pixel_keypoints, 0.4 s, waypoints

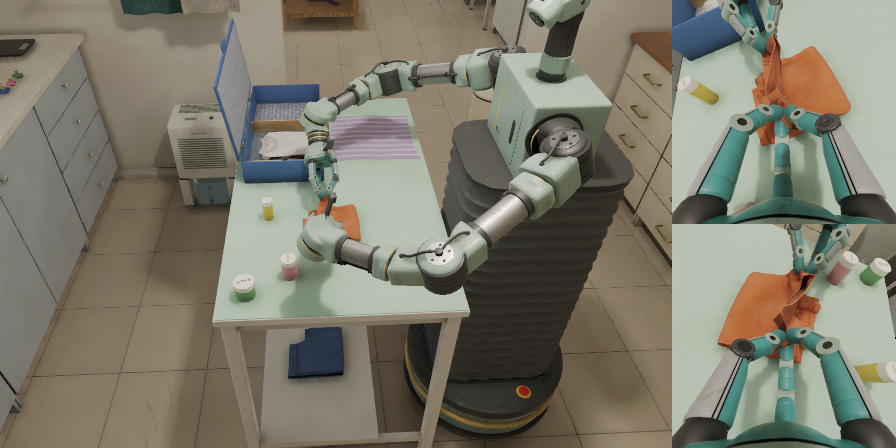R -33 -85 1523, 11 96 -24, -98 15 14, 3, tips 0 -7 148, 9 6 148, -8 8 148. L -30 7 1419, 4 -12 99, 97 -22 -7, 3, tips 0 8 148, 7 -5 148, -8 -8 148. Base. Camera 1855, -1 -75 -66

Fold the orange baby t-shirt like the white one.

R481398503487456502483457503t500511494i486492492m512489492 L483516502488504502484508502t500490495i489507493m512509493 B500499500
